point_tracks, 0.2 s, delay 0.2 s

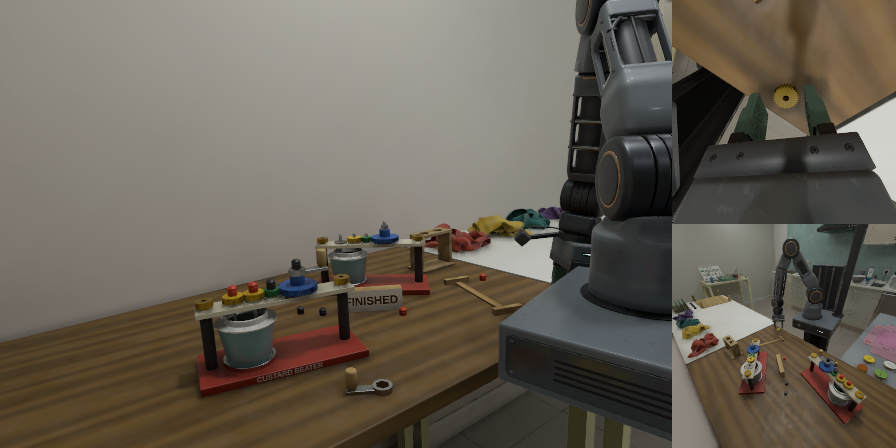R 466 132 865, -8 98 20, 9 -20 98, 47. Base. Camera 365, -6 -98 -19
0: (577.7, 230.6, 0.841)
1: (574.0, 294.5, 0.833)
2: (559.4, 283.0, 0.898)
base: (0.000, 0.000, 0.000)

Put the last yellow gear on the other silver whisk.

0: (577.6, 231.6, 0.841)
1: (573.9, 295.5, 0.833)
2: (559.4, 283.9, 0.898)
